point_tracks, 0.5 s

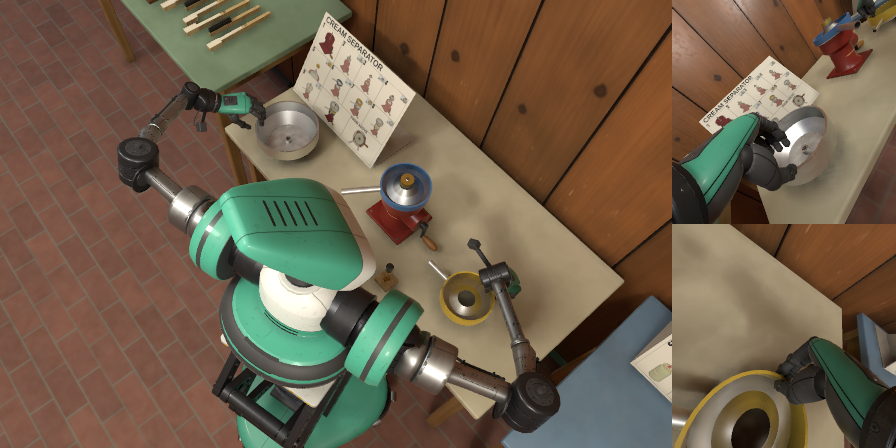R 434 182 1533, -19 52 83, 87 -30 39, 0, tips 16 40 124, 22 52 126, 5 51 126, -12 47 122, -28 49 109. L -253 -309 1687, 34 37 87, -93 28 25, 28, tips 15 -26 124, 21 -68 125, 4 -69 125, -13 -69 122, -27 -71 109. Base. Camera 1502, 1 -45 -89
0: (508.7, 268.3, 1.433)
1: (486.7, 288.8, 1.529)
2: (492.1, 286.3, 1.537)
3: (0.016, 0.040, 0.124)
4: (0.022, 0.052, 0.126)
5: (0.005, 0.051, 0.126)
6: (-0.012, 0.047, 0.122)
7: (-0.028, 0.049, 0.109)
10: (233.8, 101.3, 1.583)
11: (246.4, 125.5, 1.693)
12: (260.1, 120.5, 1.682)
13: (0.015, -0.026, 0.124)
14: (0.021, -0.068, 0.125)
15: (0.004, -0.069, 0.125)
16: (-0.013, -0.069, 0.122)
17: (-0.027, -0.071, 0.109)
base: (0.000, 0.000, 0.000)

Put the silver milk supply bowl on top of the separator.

0: (500.3, 240.1, 1.383)
1: (480.9, 266.4, 1.475)
2: (484.7, 262.0, 1.485)
3: (0.020, 0.072, 0.107)
4: (0.019, 0.033, 0.117)
5: (0.004, 0.040, 0.120)
10: (233.7, 101.3, 1.583)
11: (246.3, 125.5, 1.693)
12: (260.1, 120.4, 1.681)
13: (0.015, -0.025, 0.124)
14: (0.021, -0.069, 0.125)
15: (0.004, -0.068, 0.125)
